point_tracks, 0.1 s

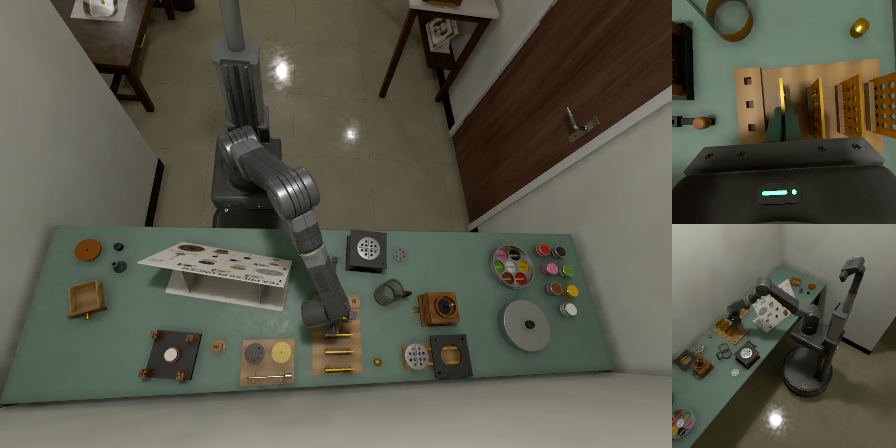R 10 331 1099, 31 34 89, 2 93 -37, 3. Base. Camera 2003, 14 -37 -92
0: (326.7, 314.3, 0.992)
1: (337.8, 313.7, 1.103)
2: (338.0, 320.6, 1.094)
base: (0.000, 0.000, 0.000)

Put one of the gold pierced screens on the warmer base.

0: (326.3, 314.5, 0.965)
1: (337.8, 314.9, 1.075)
2: (337.8, 321.0, 1.067)
